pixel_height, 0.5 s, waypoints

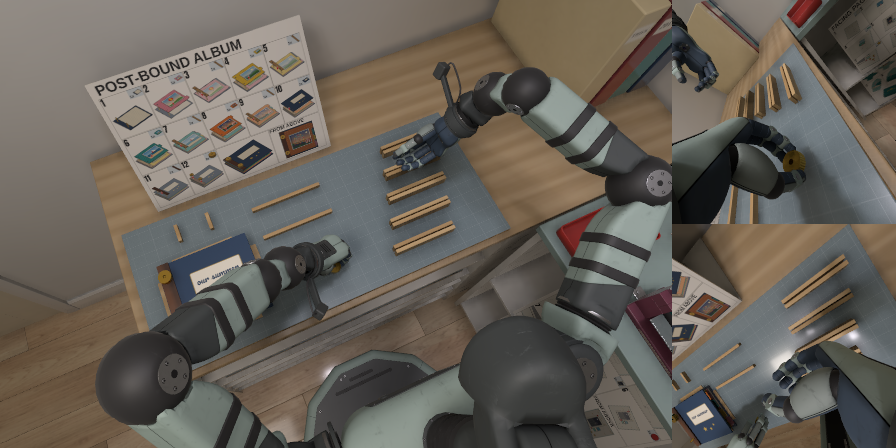R 126 764 441, -87 28 -40, 19 95 26, 17, tips 13 24 104, 17 54 105, 3 54 105, -11 55 102. L 1 884 258, 0 100 -1, -73 0 -68, 18, tips 13 -24 104, 20 -56 105, 5 -54 105, -9 -36 47. Base. Camera 952, 1 93 37, 100 -1 0

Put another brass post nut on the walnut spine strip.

R398154188499500499499t500500500i501501500m500500500r499500501 L301273086500437501485t501486495i499508498m500507497r500500501 B500500501
